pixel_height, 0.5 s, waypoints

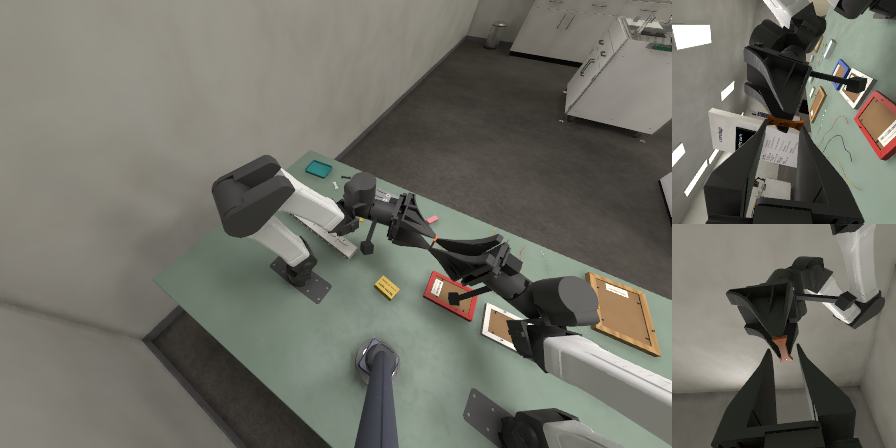R 222 425 254, -74 -21 64, -65 -4 -76, 30. L 204 424 271, 91 -5 -42, 2 100 -7, 39. Camera 637, 0 80 60, 100 0 0

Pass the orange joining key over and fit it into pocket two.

R443251213500500500499 L413234206503496506491
